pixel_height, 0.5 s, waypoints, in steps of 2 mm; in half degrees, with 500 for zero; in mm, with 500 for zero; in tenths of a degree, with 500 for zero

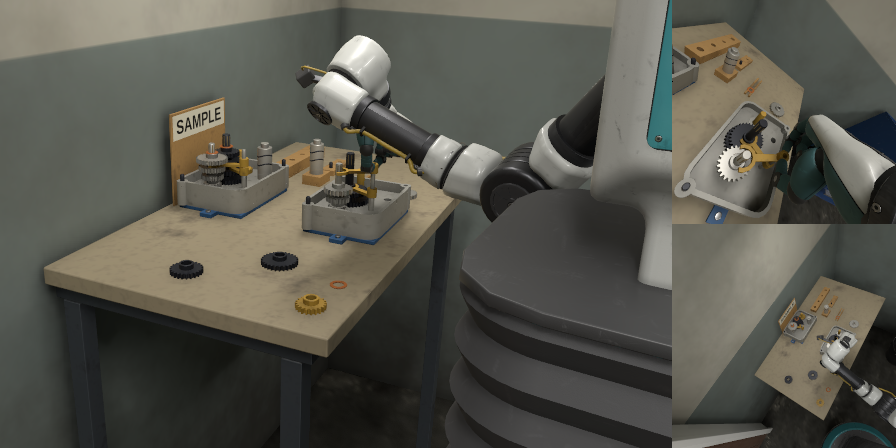R 80 358 1179, 3 100 4, 44 -5 90, 4, tips 18 33 106, 19 59 108, 6 45 63, -11 43 56, -22 42 51. Base. Camera 1261, 1 36 93, 100 -4 0

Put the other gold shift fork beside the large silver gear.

R375179444500500501496t501518490i503481487m500500500r500500500l501499501 B500500500
